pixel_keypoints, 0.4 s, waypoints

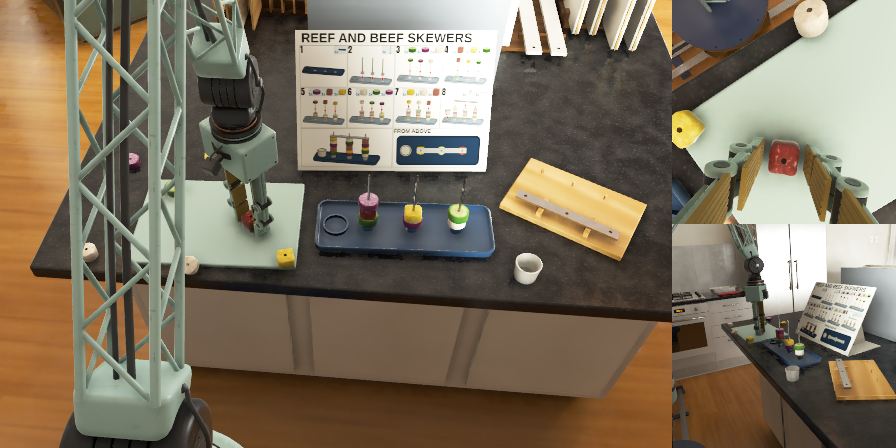R -172 -15 1302, 1 65 76, -72 -53 45, 49. Camera 1018, -1 -65 -76

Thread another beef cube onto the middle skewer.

R408426500422497504407479496
